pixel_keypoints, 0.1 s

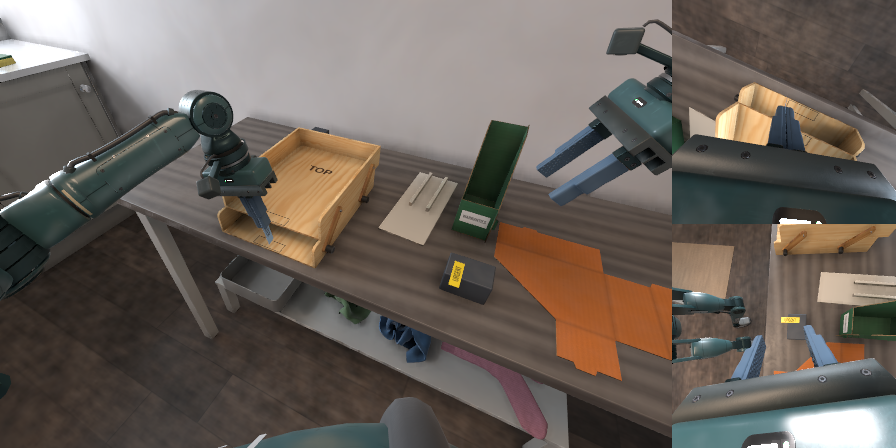R 286 -57 405, -51 55 66, 22 -66 72, 55. L -139 -7 587, 25 75 62, -91 -3 41, 0. Base. Head 12 42. Camera 498, 0 -74 -67

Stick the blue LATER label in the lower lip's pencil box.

R829323499 L410407563429488549437489548 B500500500
